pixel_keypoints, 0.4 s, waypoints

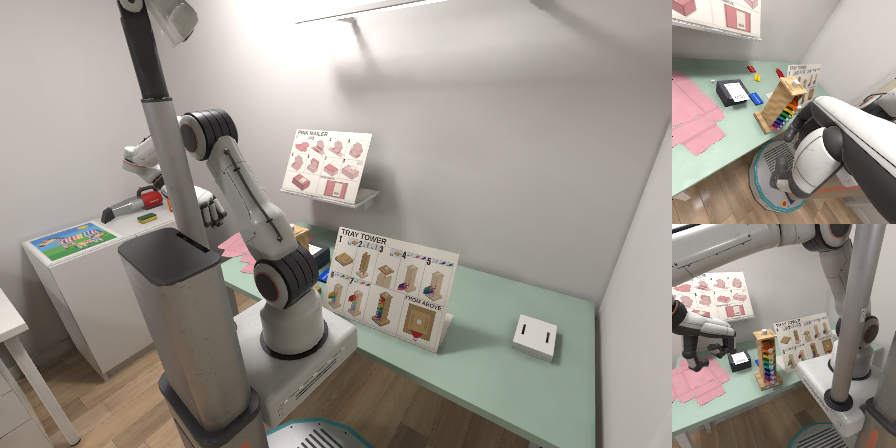R -445 17 1100, 7 87 49, 99 -2 -11, 15, tips 24 41 154, 25 93 157, 9 62 105, -14 57 93, -30 56 85. Base. Camera 1561, -5 -91 -42

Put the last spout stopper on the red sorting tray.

R371411514377463500384461511t500500500i499500499m500500500r500499499l500499499 B500500500
